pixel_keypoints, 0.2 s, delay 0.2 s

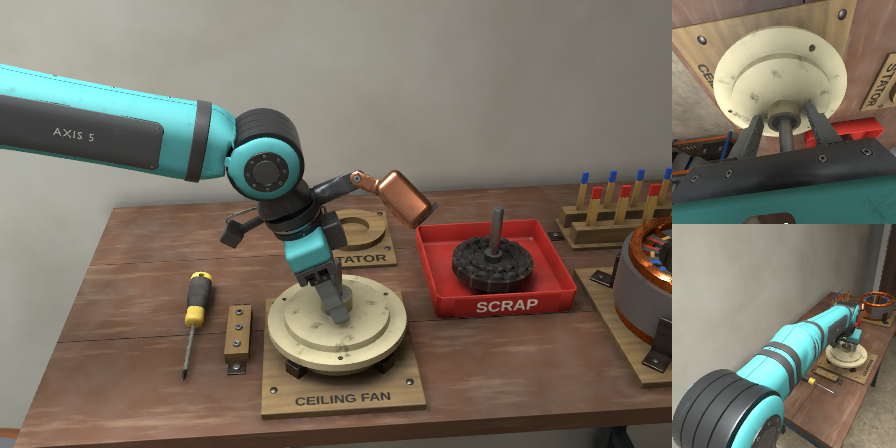R -1 93 884, 35 76 54, -14 -53 84, 60. Camera 639, -3 -84 -53

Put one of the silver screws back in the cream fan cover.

R446450467
